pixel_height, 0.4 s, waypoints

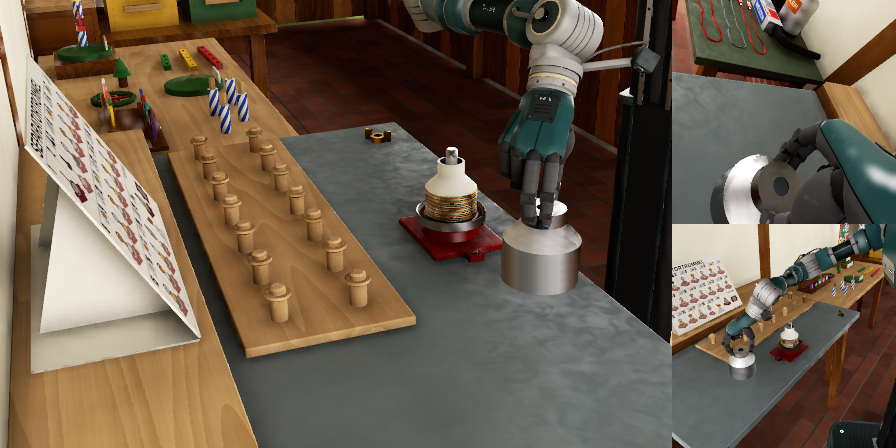R 237 445 990, -1 100 0, -44 0 -90, 47, tips 14 14 124, 24 75 125, 7 76 125, -10 40 59, -21 40 53. Base. Camera 615, -2 42 91, 100 4 0

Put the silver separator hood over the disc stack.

R510148213501500500485t501515498i499493499m499493498r500502498l500502498 B500500500
